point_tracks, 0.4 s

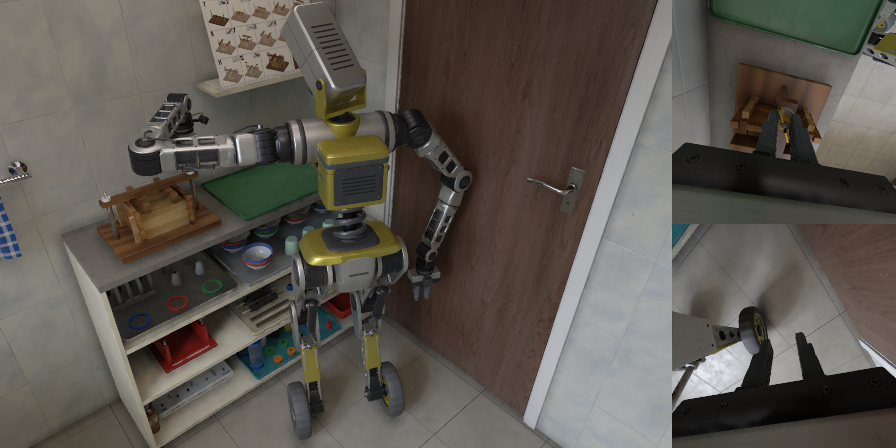R 324 272 1913, 0 83 55, 96 -15 22, 30. L -472 -186 1624, 0 84 55, 65 42 -63, 15. Base. Camera 1743, 0 -84 -55
0: (423.2, 269.9, 1.847)
1: (414.2, 295.9, 1.907)
2: (426.4, 293.5, 1.919)
10: (182.5, 130.4, 1.559)
11: (191.2, 167.2, 1.613)
12: (186.1, 163.4, 1.636)
base: (0.000, 0.000, 0.000)

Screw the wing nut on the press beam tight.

0: (423.2, 270.0, 1.847)
1: (414.1, 295.9, 1.907)
2: (426.3, 293.5, 1.919)
10: (182.4, 130.4, 1.559)
11: (189.3, 166.6, 1.617)
12: (187.9, 164.1, 1.632)
